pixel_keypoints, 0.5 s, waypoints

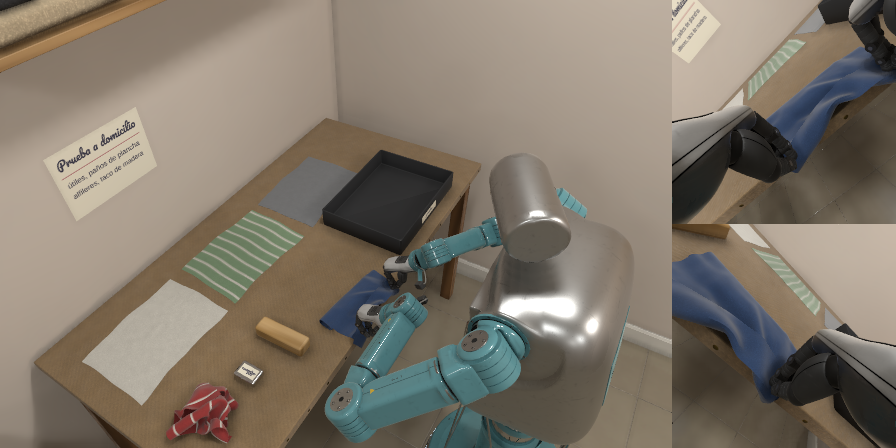R 178 187 1543, 0 71 71, -84 -38 39, 0, tips 14 41 124, 22 47 124, 5 47 125. L 96 298 1393, 0 71 71, 84 39 -39, 0, tips 15 -42 123, 21 -51 125, 4 -49 124. Base. Camera 2006, -6 -73 -68

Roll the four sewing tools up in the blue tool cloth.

R566558499t503513496i498492496m500497498 L536619499537661498529654500t500498499i500502499m500500500 B500500500
